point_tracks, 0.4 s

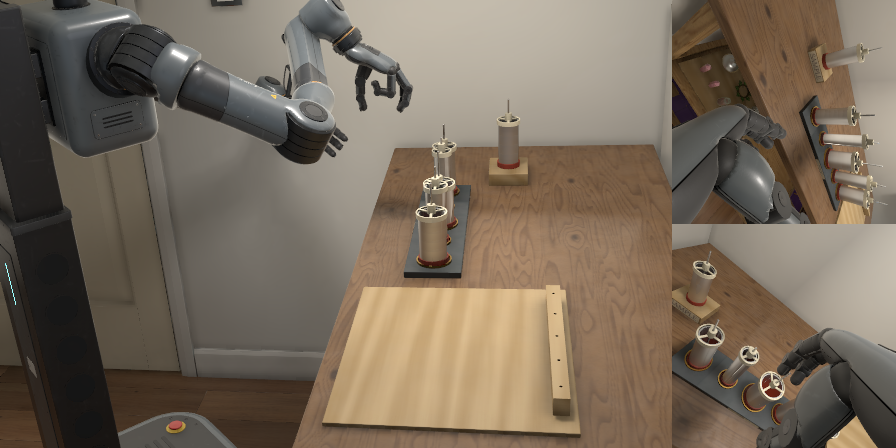R 95 -249 1884, 7 91 41, 98 1 -20, 62, tips 16 7 124, 27 86 125, 6 86 124, -13 40 67. L -33 -229 2189, 27 35 -90, -76 -50 -42, 96, tips 17 13 122, 29 -106 123, 6 -107 125, -18 -107 121. Base. Camera 821, -8 -91 -41
0: (378.1, 45.2, 1.835)
1: (361.6, 102.9, 1.892)
2: (400.9, 102.3, 1.876)
3: (0.016, 0.007, 0.124)
4: (0.027, 0.086, 0.125)
5: (0.006, 0.086, 0.124)
6: (-0.013, 0.040, 0.067)
10: (308.9, 115.7, 2.297)
11: (302.6, 114.6, 2.164)
12: (339.5, 140.8, 2.214)
13: (0.017, 0.013, 0.122)
14: (0.029, -0.106, 0.123)
15: (0.006, -0.107, 0.125)
16: (-0.018, -0.107, 0.121)
base: (0.000, 0.000, 0.000)

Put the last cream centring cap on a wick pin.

done
